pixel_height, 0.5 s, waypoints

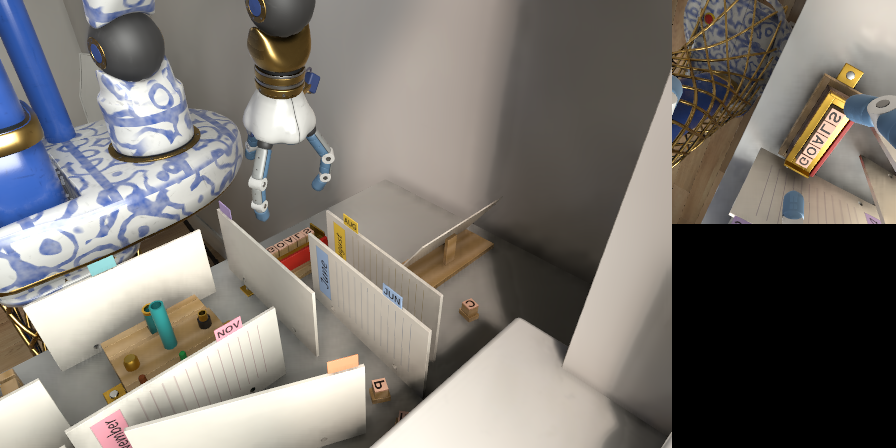R -97 345 585, -13 98 15, 58 20 -79, 116, tips 0 -82 146, 47 27 147, -49 38 149. Base. Camera 470, -3 59 81, 100 5 0

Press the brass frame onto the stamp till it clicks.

R277156163496500496526t500500500i524514500m479502497 B500500500
